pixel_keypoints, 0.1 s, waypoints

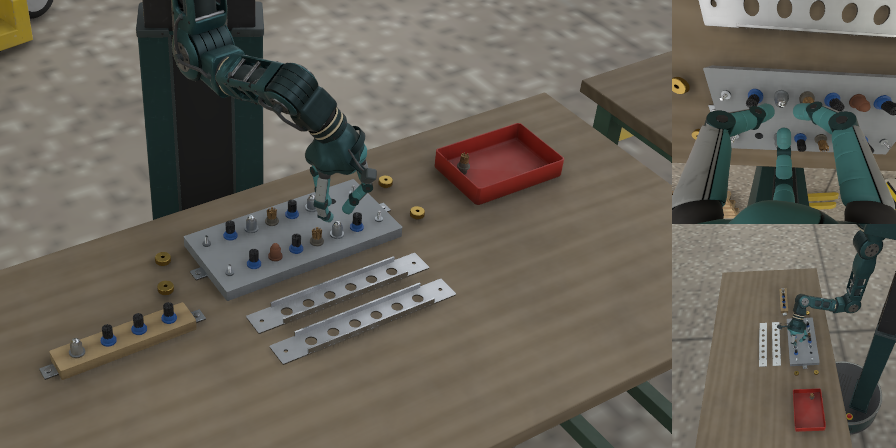R -3 -30 1874, -3 78 63, -100 2 -8, 27, tips 0 -22 152, 18 11 153, -19 11 152. Base. Camera 1229, 4 -78 -63

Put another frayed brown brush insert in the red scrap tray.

R485396492498483492469484493t500500501i500500500m500500500
